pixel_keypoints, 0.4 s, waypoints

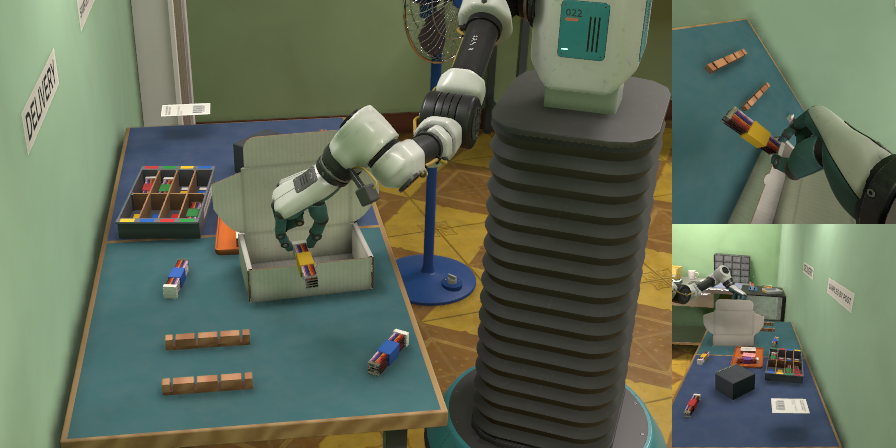R -61 28 1557, -3 71 71, -98 12 -16, 10, tips 16 28 124, 18 61 126, 6 45 62, -10 43 56, -22 42 51. Base. Camera 881, -1 -89 -46

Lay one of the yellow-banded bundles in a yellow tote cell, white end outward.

R460378479465464480453467481t503521493i502479492m500500500r500500500l500500500 B500500500
